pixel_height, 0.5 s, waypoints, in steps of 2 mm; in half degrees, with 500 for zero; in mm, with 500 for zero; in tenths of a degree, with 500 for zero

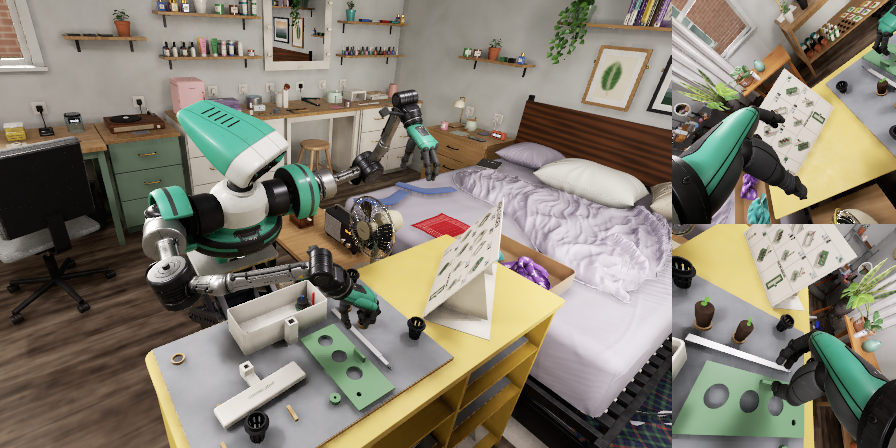R 88 658 709, 0 100 0, 93 0 37, 26, tips 15 26 124, 24 66 126, 6 68 125, -10 41 66, -21 39 59. L 275 415 1131, 0 100 0, -59 0 81, 96, tips 15 12 123, 24 -105 124, 6 -106 125, -10 -40 66, -21 -39 59. Base. Camera 1583, 3 48 88, 100 -6 0

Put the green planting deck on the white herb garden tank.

R359343433499472501495t500504500i500498499m500498500r500500499l501500500 L416169584500500500500t500500500i499500500m500500500r500500500l500500500 B500500500
